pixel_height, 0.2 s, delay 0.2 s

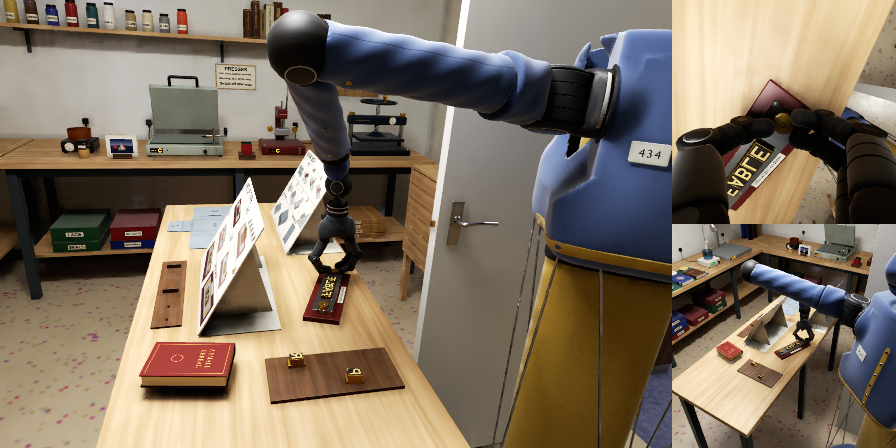R 29 590 1188, 1 100 1, 91 -1 42, 17, tips 0 -22 159, 15 17 160, -15 17 160. Base. Camera 624, 2 35 94, 100 -6 0

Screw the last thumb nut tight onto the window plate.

R334270033500500500497t500501499i500496499m500494500 B500500500
